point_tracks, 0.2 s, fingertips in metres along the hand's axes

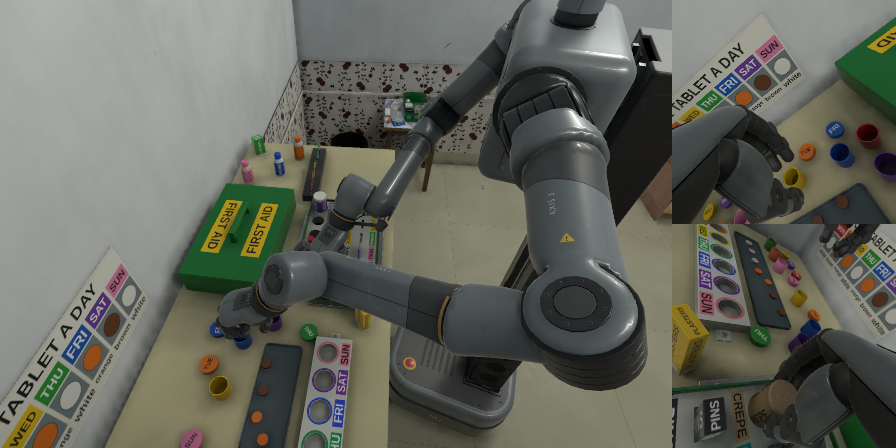R -16 125 928, 3 70 71, -74 50 -46, 33, tips 17 21 124, 26 71 125, 6 70 124, -14 43 56. L -160 192 704, 3 69 73, 100 5 -8, 29, tips 17 -24 124, 26 -70 125, 6 -69 125, -13 -40 66. Base. Camera 833, -2 -69 -73
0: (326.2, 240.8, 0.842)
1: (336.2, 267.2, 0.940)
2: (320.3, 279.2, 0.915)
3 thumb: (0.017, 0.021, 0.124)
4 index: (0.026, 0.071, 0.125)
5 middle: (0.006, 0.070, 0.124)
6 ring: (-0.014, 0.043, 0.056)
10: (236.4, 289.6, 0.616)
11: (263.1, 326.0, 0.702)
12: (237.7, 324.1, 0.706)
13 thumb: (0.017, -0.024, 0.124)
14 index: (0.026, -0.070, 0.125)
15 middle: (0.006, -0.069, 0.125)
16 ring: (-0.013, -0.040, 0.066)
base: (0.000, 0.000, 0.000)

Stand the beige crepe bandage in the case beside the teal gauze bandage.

0: (326.2, 241.0, 0.843)
1: (336.1, 267.3, 0.940)
2: (320.4, 279.1, 0.916)
3 thumb: (0.017, 0.020, 0.124)
6 ring: (-0.013, 0.043, 0.056)
10: (236.4, 289.6, 0.616)
11: (263.1, 325.9, 0.702)
12: (237.7, 324.0, 0.706)
